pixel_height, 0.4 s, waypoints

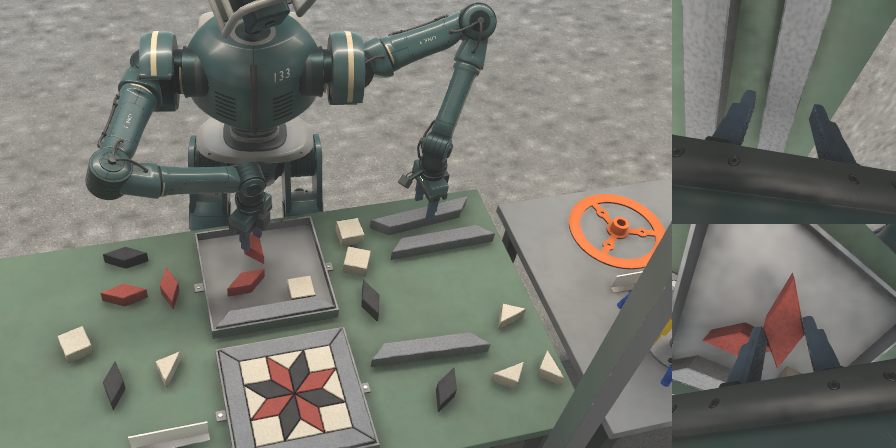R -113 1492 1232, 0 100 1, 50 -1 86, 40. L 320 1522 1390, 0 100 -1, -35 1 94, 58. Base. Camera 1584, 5 76 65, 100 -6 0

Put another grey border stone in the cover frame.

R251246064500500500488 L423210042500500500468
